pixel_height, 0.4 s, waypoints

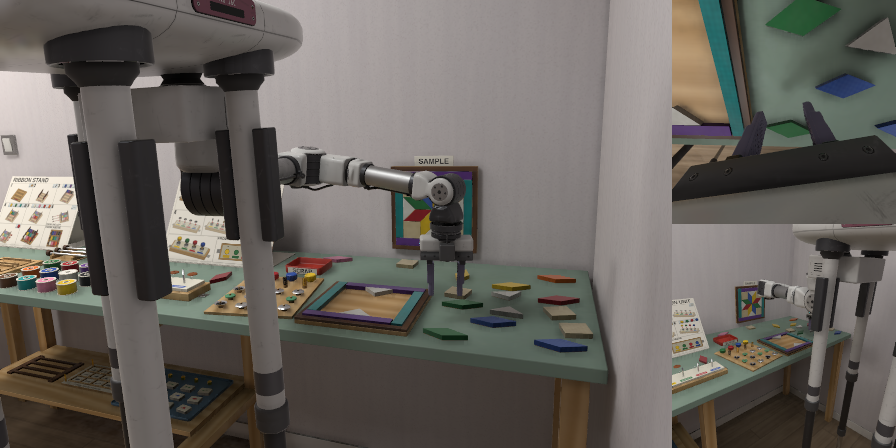R 226 399 1121, -1 100 -1, 99 1 -13, 50. Base. Camera 479, -1 21 98, 100 4 0

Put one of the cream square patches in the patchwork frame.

R517293079467463499500 B500500500
